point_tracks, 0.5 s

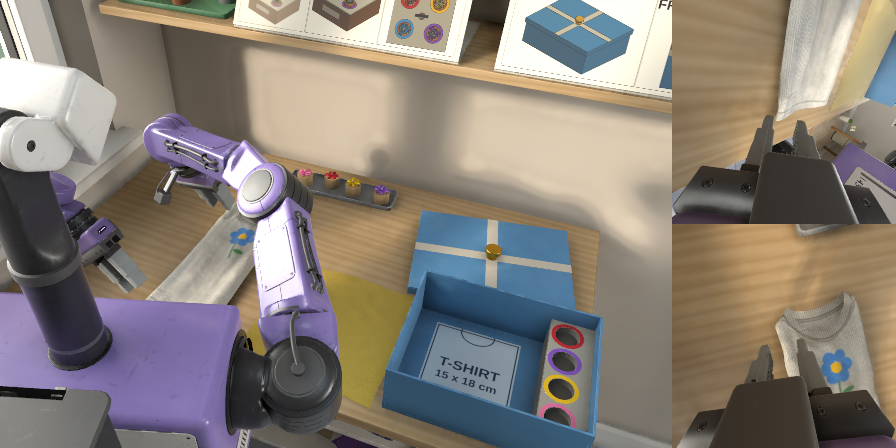R -248 -50 1286, 30 53 79, 88 16 -45, 32. L -373 105 1100, 61 75 27, 68 -32 -66, 27. Base. Camera 841, 1 -77 -64
0: (191.8, 165.5, 1.191)
1: (209.8, 197.7, 1.297)
2: (229.1, 201.3, 1.274)
10: (84.3, 232.0, 1.068)
11: (137.5, 277.2, 1.085)
12: (125.8, 283.8, 1.115)
base: (0.000, 0.000, 0.000)

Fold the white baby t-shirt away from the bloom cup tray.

0: (204.0, 162.0, 1.157)
1: (212.1, 196.8, 1.263)
2: (237.1, 198.1, 1.249)
10: (98.7, 210.9, 1.059)
11: (143.2, 265.4, 1.080)
12: (129.9, 266.0, 1.119)
base: (0.000, 0.000, -0.001)
